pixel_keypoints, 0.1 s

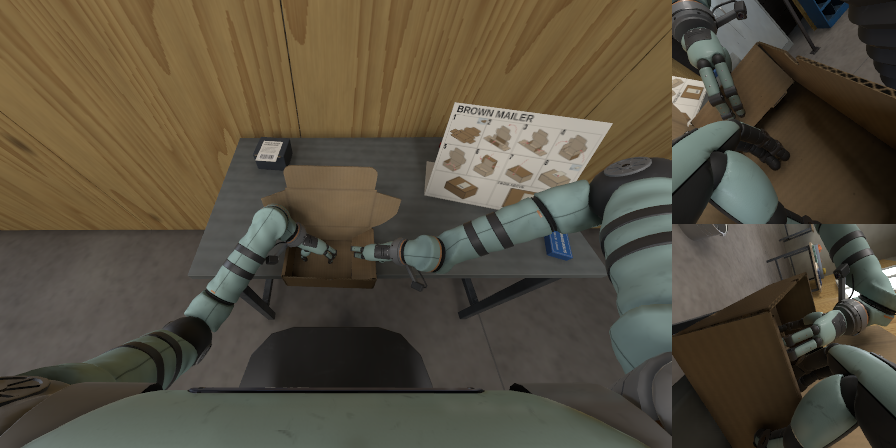R 87 84 641, -12 10 99, -99 -12 -11, 38, tips 11 15 104, 17 65 105, 3 66 104. L -53 105 667, 1 56 83, -100 -3 3, 60, tips 12 -2 105, 18 -74 105, 4 -74 105. Base. Head 0 53. Camera 1427, 0 -56 -83

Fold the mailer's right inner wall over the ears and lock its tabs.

R540544512534544507525543514t504521496i500487498m500493500 L478524515469552512493554512t500497500i500499500m500500500 B500500500
